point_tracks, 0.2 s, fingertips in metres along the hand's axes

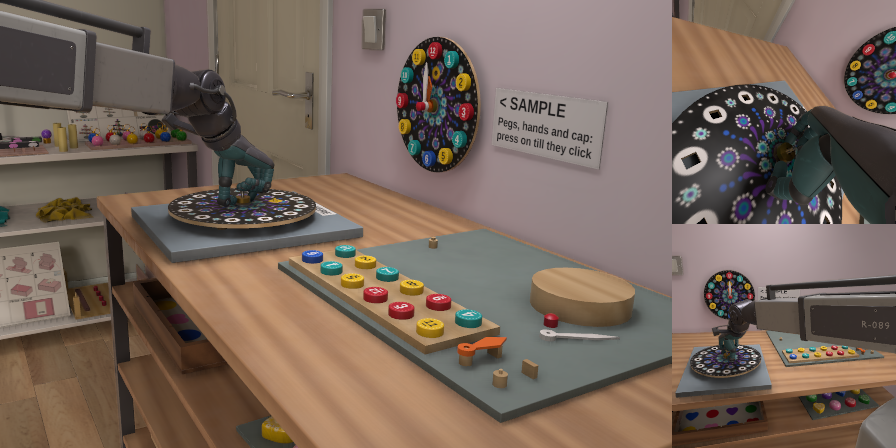R -164 -33 1225, -3 97 26, 62 -18 76, 11, tips 17 26 103, 17 70 105, 7 35 80, -8 29 74, -18 30 65. Base. Camera 350, 2 -96 -27
0: (241.5, 136.6, 1.194)
1: (235.2, 205.9, 1.213)
2: (248.1, 203.0, 1.237)
3 thumb: (0.017, 0.026, 0.103)
4 index: (0.017, 0.070, 0.105)
5 middle: (0.007, 0.035, 0.080)
6 ring: (-0.008, 0.029, 0.074)
7 little: (-0.018, 0.030, 0.065)
base: (0.000, 0.000, 0.000)

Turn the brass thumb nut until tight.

0: (241.7, 136.6, 1.195)
1: (239.2, 206.4, 1.211)
2: (245.3, 202.4, 1.241)
5 middle: (0.007, 0.036, 0.083)
6 ring: (-0.008, 0.031, 0.078)
7 little: (-0.018, 0.032, 0.069)
